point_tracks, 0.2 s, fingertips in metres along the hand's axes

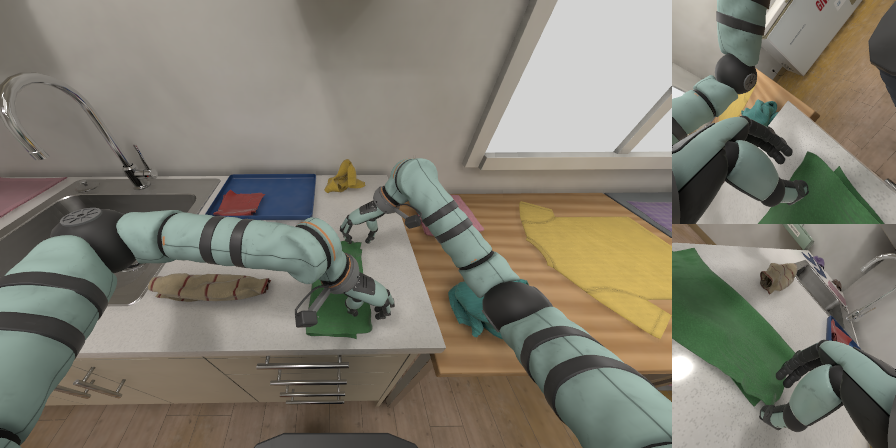R 58 39 570, 0 73 68, -100 -5 5, 33, tips 12 17 104, 18 62 105, 4 62 105. L 59 169 428, 0 69 72, -100 -3 3, 32, tips 13 -18 104, 18 -62 105, 4 -62 105. Base. Head 0 35. Camera 1364, 0 -73 -68
0: (361.8, 200.6, 0.489)
1: (368.2, 239.0, 0.569)
2: (347.5, 237.8, 0.572)
3 thumb: (0.012, 0.017, 0.104)
4 index: (0.018, 0.062, 0.105)
5 middle: (0.004, 0.062, 0.105)
10: (373.4, 279.6, 0.342)
11: (352.2, 311.0, 0.429)
12: (379.2, 311.9, 0.428)
13 thumb: (0.013, -0.018, 0.104)
14 index: (0.018, -0.062, 0.105)
15 middle: (0.004, -0.062, 0.105)
base: (0.000, 0.000, 0.000)
head: (0.000, 0.611)

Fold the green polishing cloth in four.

0: (361.9, 199.9, 0.495)
1: (368.2, 237.9, 0.575)
2: (347.8, 236.8, 0.578)
3 thumb: (0.013, 0.017, 0.104)
5 middle: (0.004, 0.061, 0.105)
10: (379.1, 280.6, 0.342)
11: (356.9, 311.7, 0.429)
12: (383.9, 312.6, 0.428)
13 thumb: (0.013, -0.017, 0.104)
14 index: (0.018, -0.061, 0.105)
